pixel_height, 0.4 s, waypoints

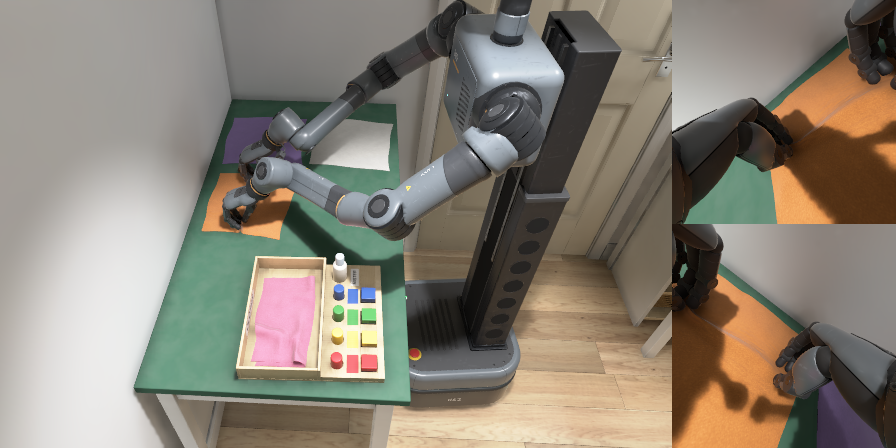R -241 1034 1183, 0 100 -1, -99 0 10, 11, tips 17 34 123, 25 61 125, 6 63 125, -13 57 121. L -260 1034 1018, -1 100 1, 99 1 -11, 0, tips 17 -42 122, 24 -57 124, 6 -55 123, -13 -52 121. Base. Camera 1051, 0 72 69, 100 0 0

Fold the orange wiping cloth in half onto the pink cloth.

R255177022500500498510t500492501i500506500m500505500r499511500 L241215025500500499500t504472486i498519492m500508496r500500500 B500500500
